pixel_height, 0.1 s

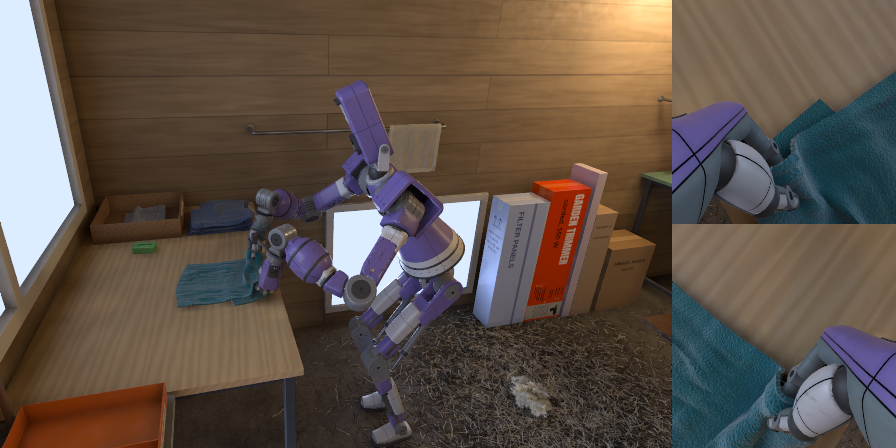R -290 799 1501, 0 68 -73, -38 68 63, 0, tips 15 39 125, 21 50 126, 5 48 126, -13 47 122. L -234 800 1302, -38 68 63, 0 -68 73, 0, tips 13 -38 125, 20 -51 125, 3 -51 127, -13 -47 122. Base. Camera 837, 1 40 92, 100 -2 0

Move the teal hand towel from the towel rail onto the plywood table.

R252255040t502519491i499491495m499499496r500507500 L258283039500500500501t505479490i501507497m501502496r500493500 B500500500
